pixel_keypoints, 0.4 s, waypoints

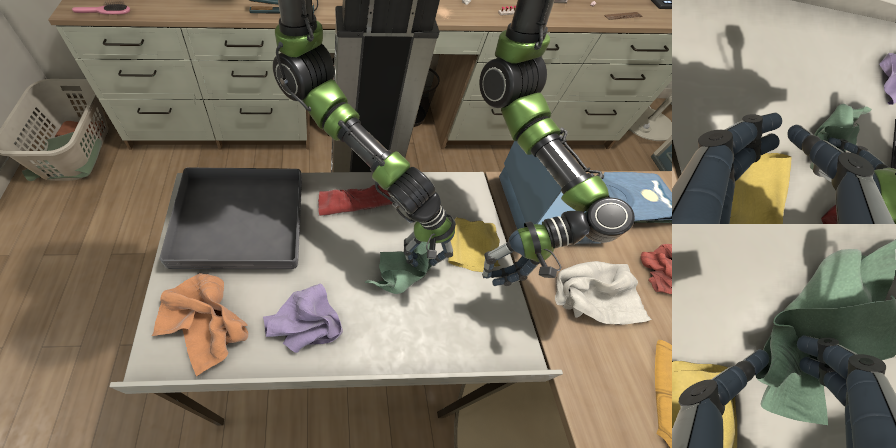R 219 88 951, -3 66 75, -99 -13 8, 28, tips 0 -24 146, 12 21 147, -12 22 146. L 347 112 842, -44 64 63, -90 -35 -27, 6, tips 0 12 146, 12 -11 147, -12 -11 147. Base. Camera 868, 3 -55 -83

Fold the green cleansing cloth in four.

R597505504598554503576550504t500499500i500502500m500501500 L697524500651572501659577499t500500500i500500500m500500500 B499500500
